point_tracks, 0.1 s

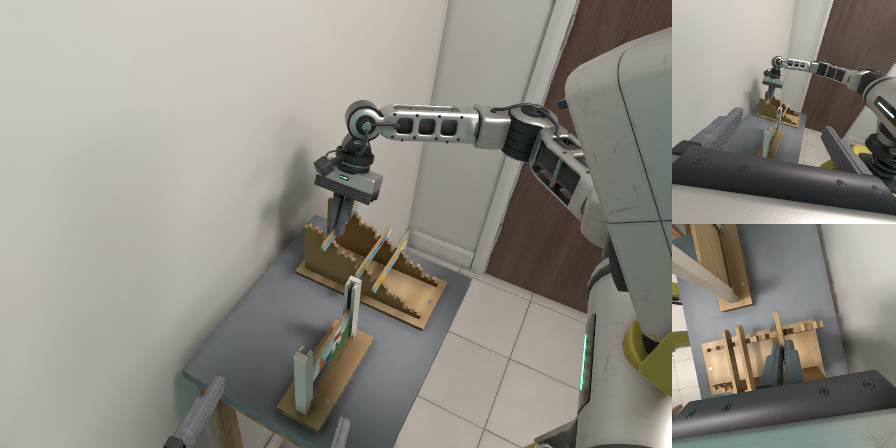R 1 7 1004, -22 89 39, -88 -36 32, 5. L -54 171 481, 25 -49 83, 95 27 -13, 110. Base. Camera 1685, 3 -71 -70
0: (350.8, 167.1, 0.957)
1: (341.6, 229.0, 1.000)
2: (330.0, 224.2, 1.008)
10: (217.7, 544.6, 0.381)
11: (344.1, 435.9, 0.473)
12: (209.0, 390.2, 0.490)
base: (0.000, 0.000, 0.000)

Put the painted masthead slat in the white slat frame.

0: (351.1, 162.4, 0.949)
1: (340.6, 224.5, 0.992)
2: (331.3, 220.7, 0.999)
10: (217.7, 544.7, 0.381)
11: (344.1, 436.0, 0.473)
12: (208.9, 390.2, 0.489)
